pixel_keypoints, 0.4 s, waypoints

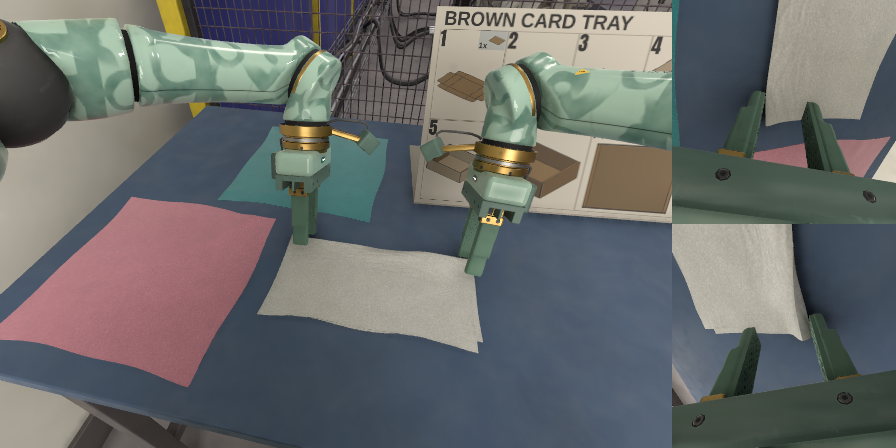R 185 45 454, -14 92 36, 17 -33 93, 44. L -46 10 489, -4 94 34, -20 33 -92, 34. Base. Head 12 44. Camera 377, 0 -72 -70

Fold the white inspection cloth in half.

R673367399643519461635486447 L462343408461486455472459459 B500500500
